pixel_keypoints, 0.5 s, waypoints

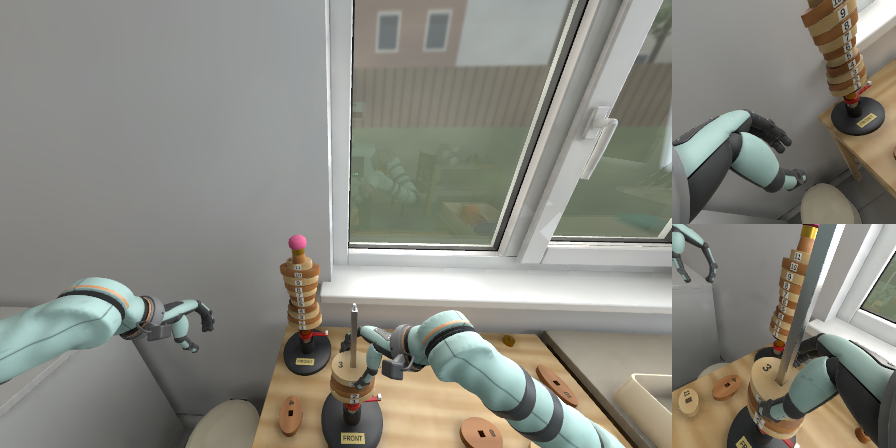R 31 269 423, -49 84 24, -32 -42 85, 53, tips 11 8 105, 18 74 105, 3 73 105. L -276 230 458, 21 89 41, -4 43 -90, 34, tips 13 -16 104, 18 -63 105, 4 -63 105. Base. Head 3 18. Camera 628, -1 -90 -44

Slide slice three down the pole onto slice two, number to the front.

R547655517523756510508694519t500498500i500502500m500502500 L335600498356686492372648504t500500500i500501500m500500500 B500500500 E500500
